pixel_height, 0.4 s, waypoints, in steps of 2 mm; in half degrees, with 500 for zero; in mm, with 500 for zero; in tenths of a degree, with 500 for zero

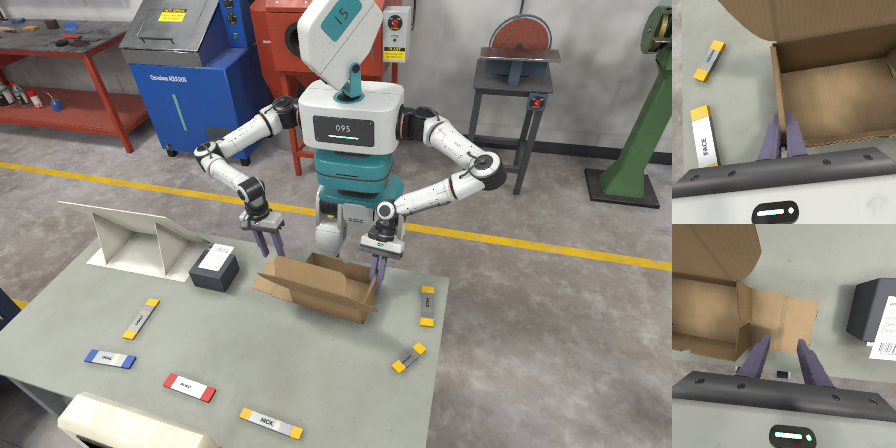R -270 963 941, 9 99 -5, -92 10 38, 50. L 51 1033 835, -20 86 -48, -92 0 39, 9. Base. Camera 1869, -5 67 74, 100 7 0

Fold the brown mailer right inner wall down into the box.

R263260432501500502500 L374290412500500499491 B500500500
